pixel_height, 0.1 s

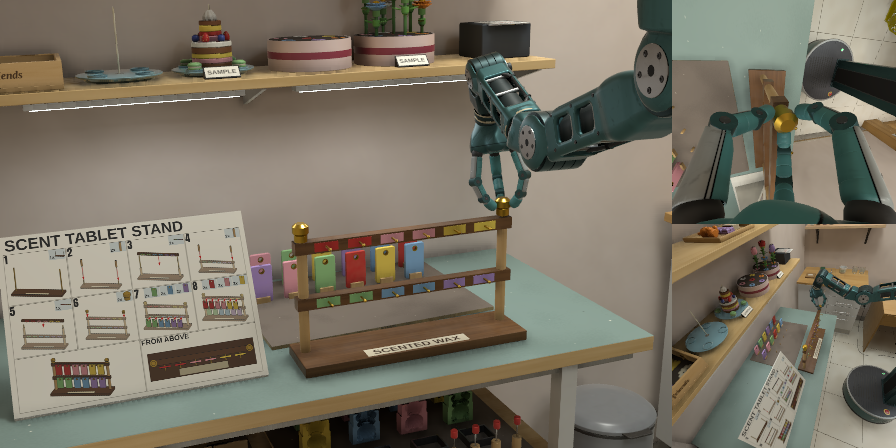R 300 408 1529, 11 96 -25, -13 -23 -96, 28, tips 0 -22 153, 20 12 153, -19 11 153. Base. Camera 667, -1 28 96, 100 3 0

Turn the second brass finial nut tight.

R501200259500539501484t500505497i490494495m507496496 B500500500
